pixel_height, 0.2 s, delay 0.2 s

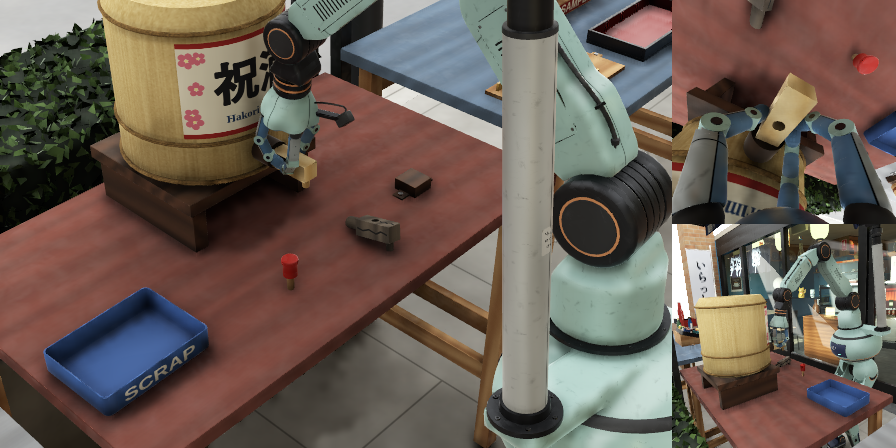R -84 878 1371, -9 98 15, -70 4 -71, 21, tips 0 -27 146, 9 13 142, -1 13 140. Base. Camera 1048, 0 59 81, 100 0 0

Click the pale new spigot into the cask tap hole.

R286160170500500500531t500482500i520509503m474511504 B500500500
